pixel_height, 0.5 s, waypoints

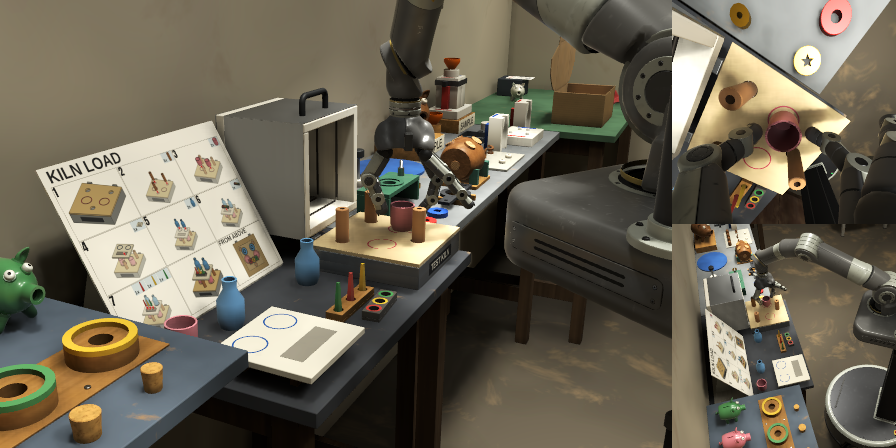R 128 433 1379, 0 100 0, 100 0 4, 58, tips 0 -41 176, 30 121 160, 0 39 178, -30 122 160. Base. Camera 534, 0 32 95, 100 0 0

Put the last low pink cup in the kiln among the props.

R390187143500503500501t500500500i500503497m500500500r500502498 B500500500
